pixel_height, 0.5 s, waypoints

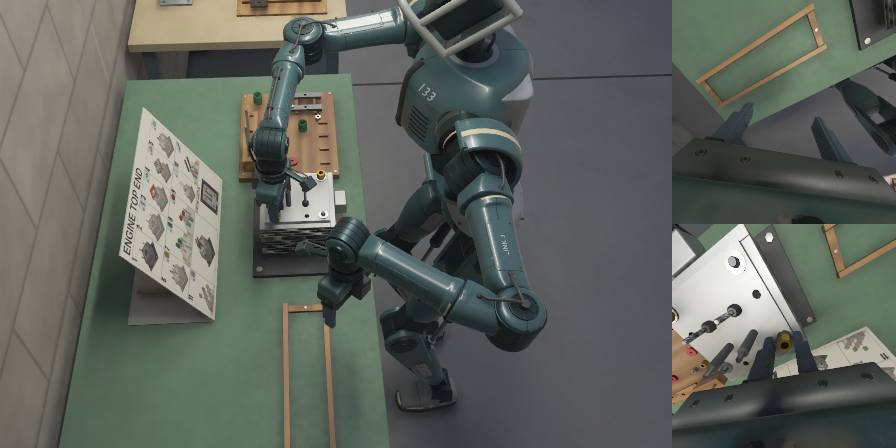R -123 1234 1008, 0 100 0, -23 0 -97, 26. L 26 1171 727, 0 100 1, 61 -1 79, 82. Base. Camera 1382, 1 79 62, 100 -1 0

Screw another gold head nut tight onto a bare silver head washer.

R275210149500391500492 L344304211
